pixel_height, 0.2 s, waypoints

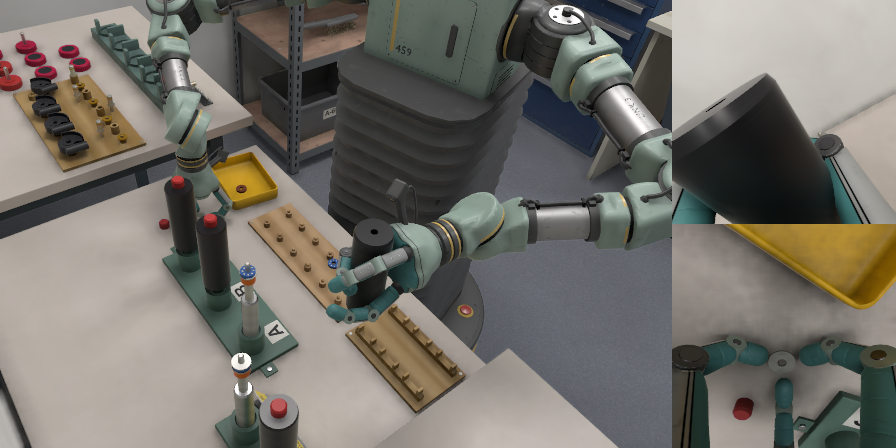R -231 871 901, 0 100 0, 50 0 -87, 33, tips 0 -25 132, 21 12 132, -21 12 132. L 35 549 461, -86 0 -50, -50 0 86, 29, tips 0 -13 124, 19 -14 147, -28 -14 147. Base. Camera 871, 5 69 72, 100 -7 0

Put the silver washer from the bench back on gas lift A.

R200219000500499500493t500505500i497498500m504498500 L333285321500500499507t500485487i499515498m497508499 B500500500
